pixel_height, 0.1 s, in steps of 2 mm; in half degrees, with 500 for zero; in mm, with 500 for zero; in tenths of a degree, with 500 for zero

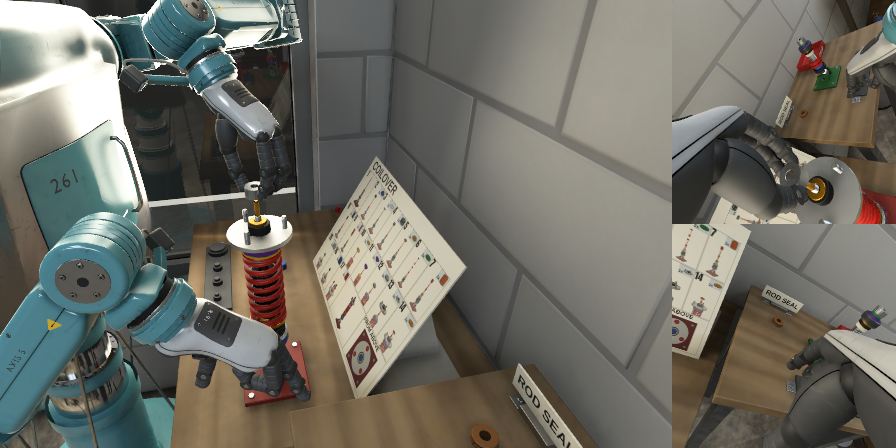R -95 409 328, 2 99 14, 99 0 -16, 72, tips 15 -12 123, 16 105 124, 6 44 74. L -111 258 533, 0 100 0, -88 0 47, 20, tips 15 -28 124, 24 -64 126, 6 -63 125. Base. Camera 1329, 0 51 86, 100 0 0

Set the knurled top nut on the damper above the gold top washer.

R251385460500500500499t500500500i500500500m500500500 L254186535500500500485t501487497i499508498m500505498 B500500500
